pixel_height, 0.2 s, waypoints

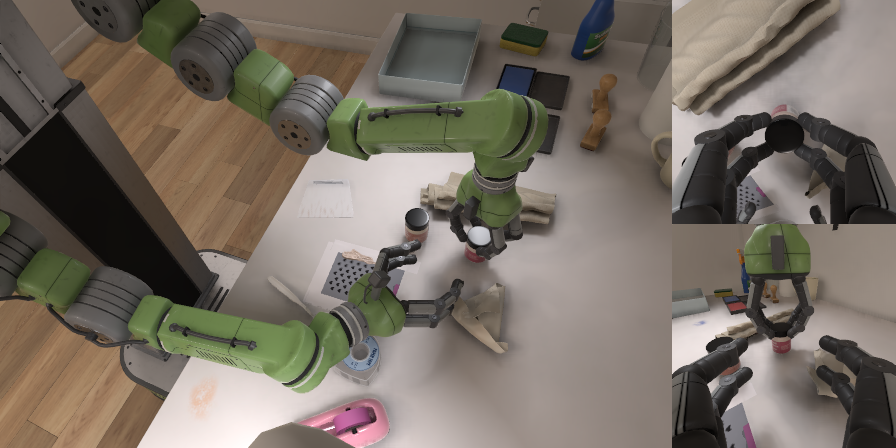R 72 659 359, 78 22 58, 59 0 -80, 75, tips 18 -46 147, 18 45 147, -18 45 146, -18 -45 146. L 161 680 434, 0 100 0, 63 0 -78, 27, tips 19 21 145, 18 -21 146, -18 -18 146, -18 19 146. Camera 736, -10 81 57, 99 12 0

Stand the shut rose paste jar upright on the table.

R430272077t500500500i500501500m500500500r500500500 L478236056500500500510t499507500i500493500m500490500r500509500
